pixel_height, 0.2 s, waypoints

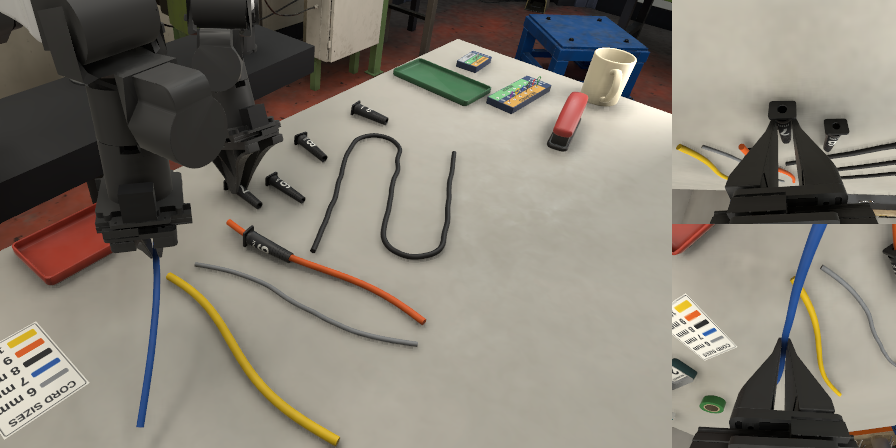R -171 406 429, 3 99 -16, 97 1 26, 6. L -117 482 653, 26 90 -34, 68 8 73, 15. Camera 497, 4 64 76, 100 -6 0

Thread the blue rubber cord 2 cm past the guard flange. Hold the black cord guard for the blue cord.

R153241097500500500494 L236183016500500500490
